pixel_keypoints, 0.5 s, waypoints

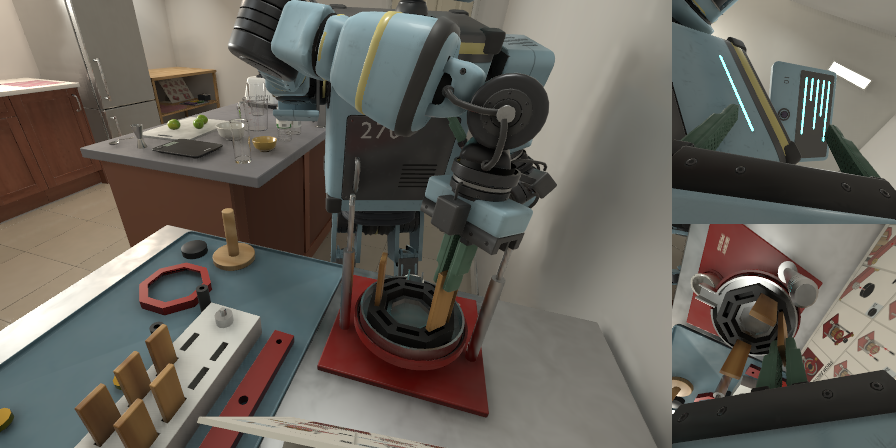R 145 70 425, -13 88 45, 47 45 -75, 7. L 277 -242 642, -57 -77 -29, 65 -20 -73, 110. Base. Camera 1337, 3 -86 -50

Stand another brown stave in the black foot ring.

R637473526603588517613602529 L665390500 B500500500
